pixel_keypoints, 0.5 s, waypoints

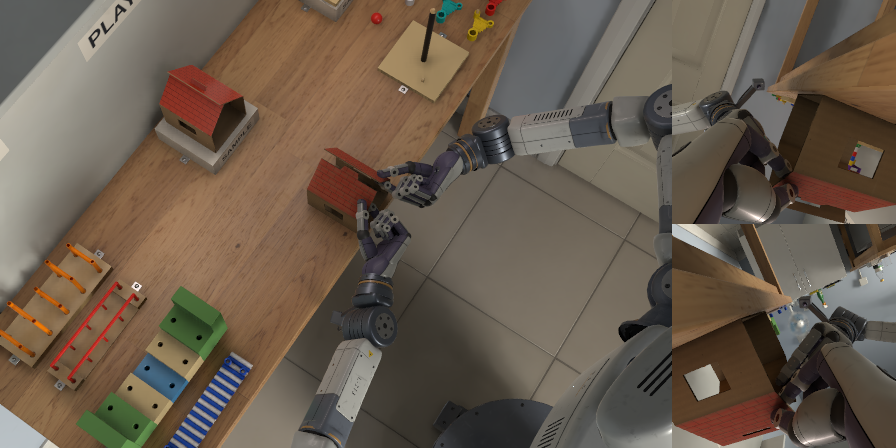R 83 -81 1572, -94 -15 -30, -16 99 1, 0, tips 13 41 124, 17 52 125, 6 45 63, -10 43 55, -22 42 51. L 52 -33 1558, -38 -92 2, -75 30 -59, 0, tips 15 -42 123, 20 -52 125, 6 -45 63, -10 -43 56, -22 -42 51. Base. Camera 1551, 1 -34 -94

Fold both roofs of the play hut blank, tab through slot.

R608443496546426501544443503t508519492i504480491m500500500r500500500l500500500 L554564502523474500531468500t509481492i501518491m500500500r500500500l501500500 B500500500
